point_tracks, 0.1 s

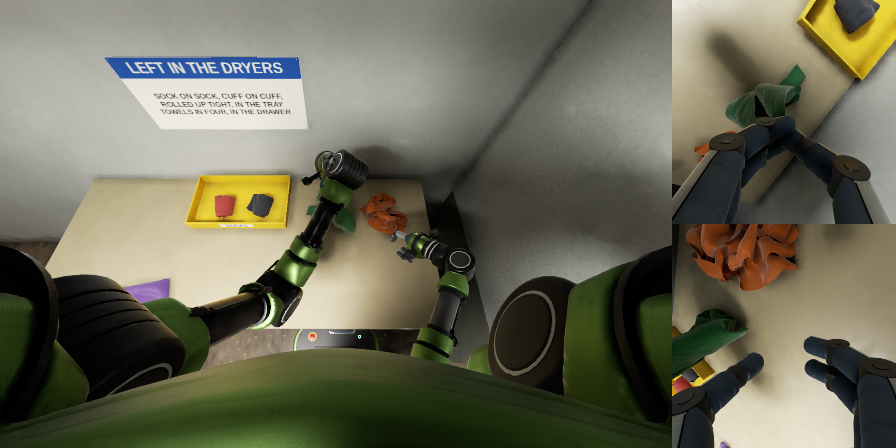R 220 77 862, -33 9 94, 60 79 14, 36, tips 0 -27 145, 12 26 147, -12 26 147. L -34 -125 792, -11 27 96, -50 -85 18, 0, tips 0 4 145, 12 1 146, -12 -5 148. Base. Head 0 63. Camera 1784, 0 -45 -89
0: (419.3, 244.6, 0.749)
1: (392.7, 238.5, 0.858)
2: (401.6, 250.7, 0.866)
3: (0.000, -0.027, 0.145)
4: (0.012, 0.026, 0.147)
5: (-0.012, 0.026, 0.147)
10: (327.7, 166.5, 0.677)
11: (323.1, 181.9, 0.794)
12: (326.1, 187.0, 0.790)
13: (0.000, 0.004, 0.145)
14: (0.012, 0.001, 0.146)
15: (-0.012, -0.005, 0.148)
base: (0.000, 0.000, 0.000)
head: (0.000, 1.100)

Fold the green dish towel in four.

0: (419.2, 244.6, 0.749)
1: (392.7, 238.5, 0.858)
2: (401.5, 250.7, 0.866)
4: (0.012, 0.026, 0.146)
10: (328.8, 162.1, 0.643)
11: (322.1, 175.1, 0.761)
12: (325.0, 180.7, 0.759)
13: (0.000, -0.019, 0.132)
14: (0.012, 0.017, 0.137)
15: (-0.012, 0.018, 0.136)
head: (0.001, 1.099)
